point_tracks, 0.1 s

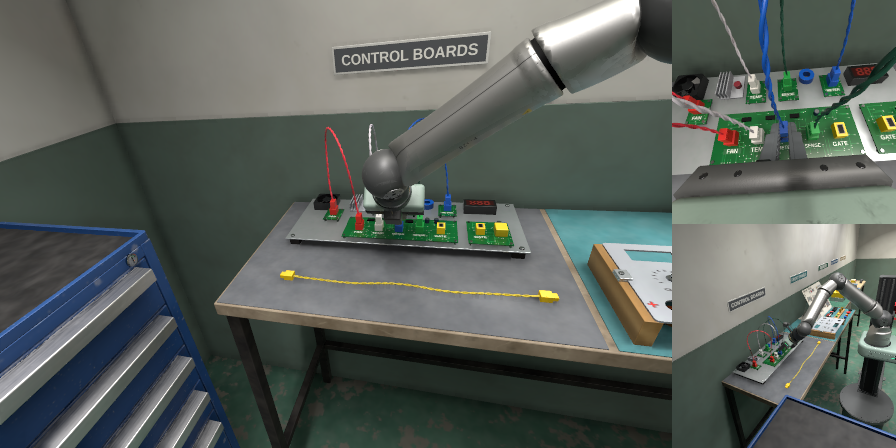R 136 -23 750, 26 25 93, 96 4 -27, 11. Base. Camera 438, -10 -86 -49
0: (392.1, 194.6, 0.638)
1: (390.6, 212.4, 0.754)
2: (404.9, 212.8, 0.746)
base: (0.000, 0.000, 0.000)

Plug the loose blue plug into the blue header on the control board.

0: (392.2, 197.9, 0.642)
1: (393.1, 215.2, 0.756)
2: (402.3, 215.5, 0.751)
